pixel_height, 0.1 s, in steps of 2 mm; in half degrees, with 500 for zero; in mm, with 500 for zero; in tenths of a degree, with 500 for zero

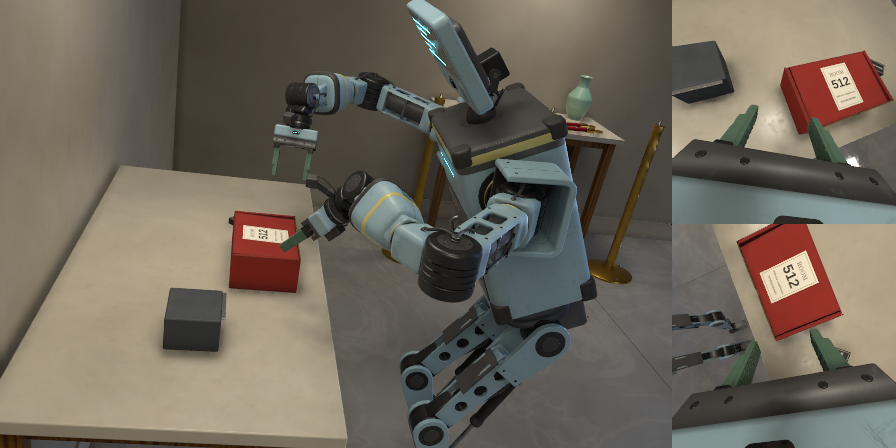R -30 623 1646, -3 90 -42, -100 -1 6, 70. L 5 650 1326, -61 74 27, 40 -1 92, 70. Base. Camera 1627, 6 41 91, 99 -15 0

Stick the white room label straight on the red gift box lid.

done
